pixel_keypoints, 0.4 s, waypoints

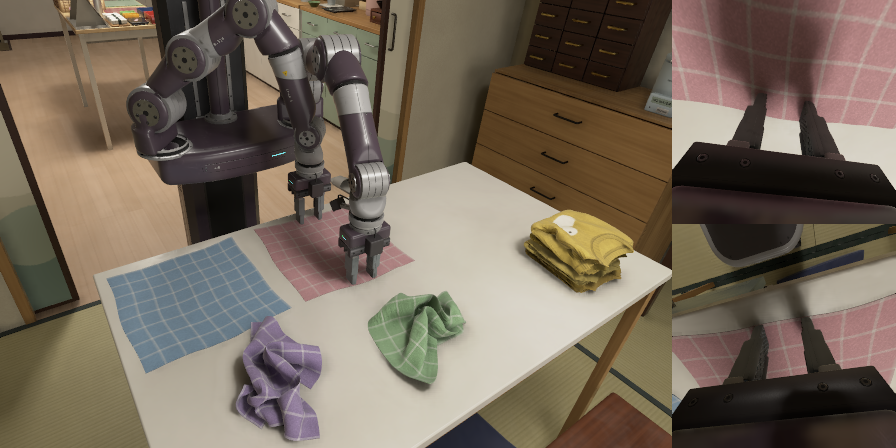R -68 -22 1155, -4 83 56, 87 -24 42, 40. L 55 105 974, -3 84 55, 87 -24 42, 40. Base. Camera 1420, 4 -83 -56

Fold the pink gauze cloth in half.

R473425501463491503482484500 L528504502534568500513579504 B500500500
